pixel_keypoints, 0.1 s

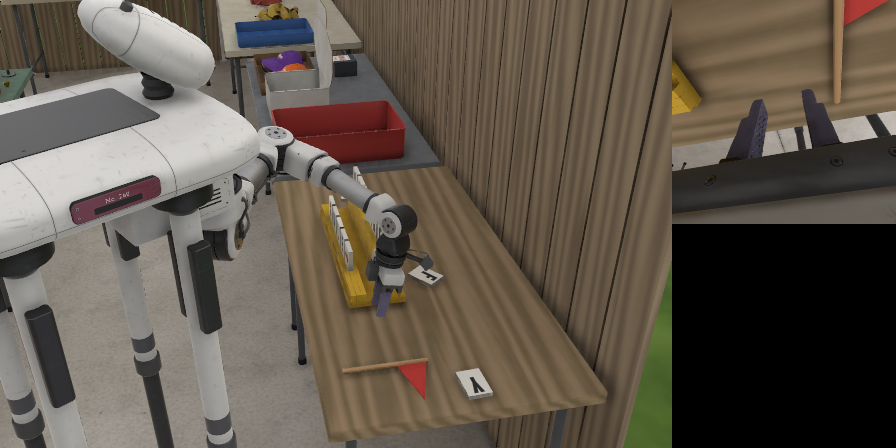R 99 188 1655, -16 87 48, 19 50 -85, 36. Base. Camera 1120, -2 -86 -51

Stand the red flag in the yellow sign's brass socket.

R570576481547628478553651478 B500500500
